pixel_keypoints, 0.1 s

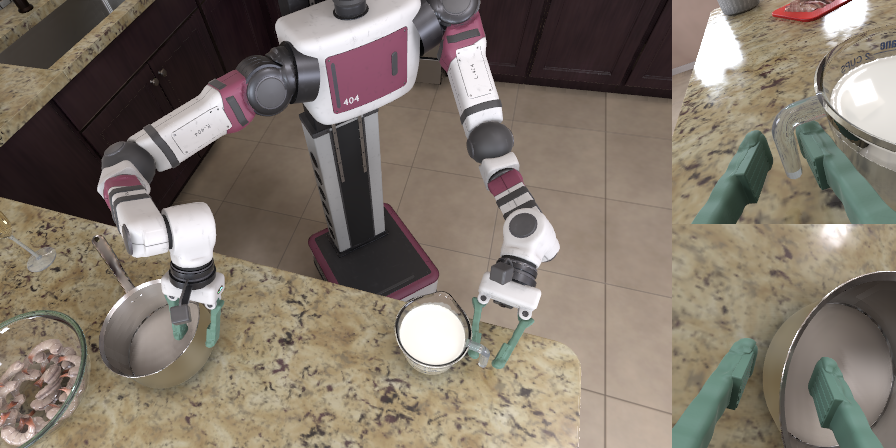R -238 184 718, -12 86 50, -98 -19 10, 40. L 235 203 656, -39 90 -17, -88 -31 36, 20. Camera 739, -13 -57 -81

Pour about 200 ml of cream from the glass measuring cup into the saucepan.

R357576500 L671592494634691494661708494
